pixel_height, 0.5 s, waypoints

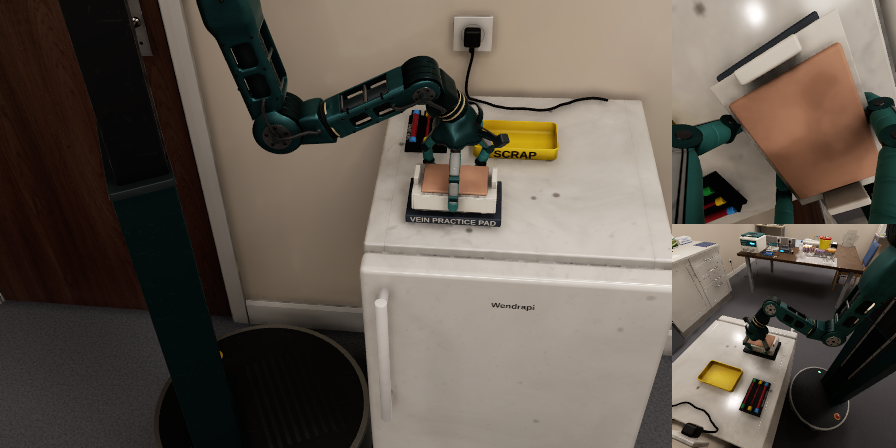R 159 935 1193, 0 100 1, -94 0 -35, 101, tips 0 -46 152, 72 42 151, -41 24 153. Base. Camera 987, -5 66 75, 100 7 0

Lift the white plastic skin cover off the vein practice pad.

R462158097499500500470t501492501i470483506m510500499 B500500499
